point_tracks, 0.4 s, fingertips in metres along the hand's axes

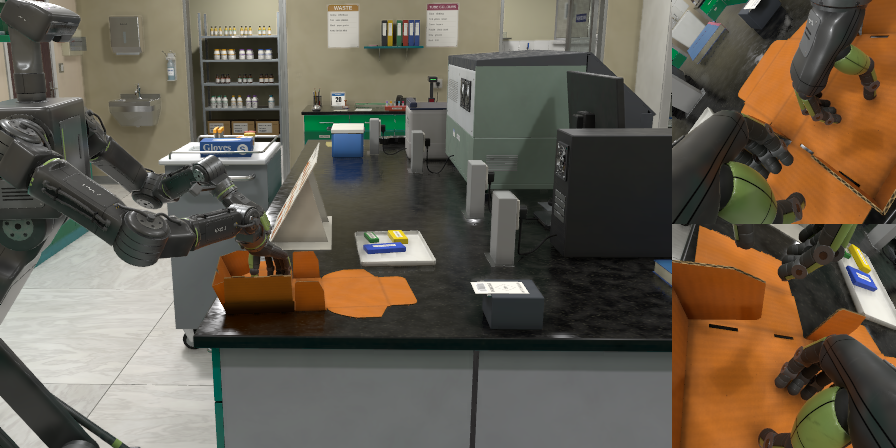R -176 153 1763, 1 97 25, 48 -22 85, 41, tips 15 17 124, 21 72 125, 4 74 125, -12 76 122, -27 78 109. L -224 53 1859, 9 96 28, -93 -2 37, 28, tips 16 -27 123, 21 -71 125, 4 -70 125, -12 -70 122, -27 -72 109. Base. Camera 600, -1 -97 -25
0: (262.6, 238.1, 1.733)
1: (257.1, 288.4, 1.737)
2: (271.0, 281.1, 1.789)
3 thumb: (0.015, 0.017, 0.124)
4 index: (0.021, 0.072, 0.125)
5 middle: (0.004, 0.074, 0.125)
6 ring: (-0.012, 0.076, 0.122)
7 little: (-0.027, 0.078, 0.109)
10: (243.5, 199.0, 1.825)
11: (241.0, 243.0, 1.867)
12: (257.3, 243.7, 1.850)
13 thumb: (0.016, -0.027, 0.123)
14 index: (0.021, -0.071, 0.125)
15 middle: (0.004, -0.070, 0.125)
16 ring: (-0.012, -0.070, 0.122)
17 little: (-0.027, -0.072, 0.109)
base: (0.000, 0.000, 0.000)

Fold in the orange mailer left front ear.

0: (261.7, 245.8, 1.733)
1: (258.0, 295.1, 1.744)
2: (268.5, 289.3, 1.784)
3 thumb: (0.015, 0.023, 0.124)
4 index: (0.021, 0.073, 0.125)
5 middle: (0.003, 0.074, 0.125)
6 ring: (-0.013, 0.076, 0.122)
10: (254.6, 196.9, 1.822)
11: (255.7, 239.9, 1.872)
12: (269.2, 241.7, 1.843)
13 thumb: (0.015, -0.024, 0.125)
14 index: (0.021, -0.068, 0.125)
15 middle: (0.004, -0.069, 0.126)
base: (0.000, 0.000, -0.001)
